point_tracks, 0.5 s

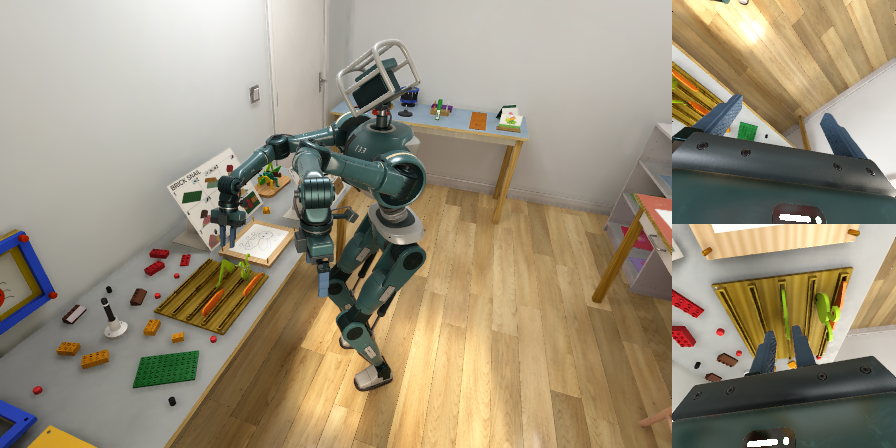R -384 69 1349, -10 96 25, 98 14 -17, 24. L -44 113 865, -3 84 55, 27 53 -80, 110. Base. Camera 932, 3 -84 -55
0: (227.5, 209.6, 1.319)
1: (220.9, 241.6, 1.353)
2: (232.3, 243.5, 1.346)
10: (315.5, 229.0, 0.799)
11: (322.6, 292.2, 0.813)
12: (309.2, 255.6, 0.917)
base: (0.000, 0.000, 0.000)

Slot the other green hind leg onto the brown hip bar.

0: (226.5, 215.6, 1.299)
1: (218.6, 247.3, 1.335)
2: (229.4, 250.2, 1.323)
10: (315.5, 228.9, 0.800)
11: (322.6, 292.1, 0.813)
12: (309.2, 255.5, 0.917)
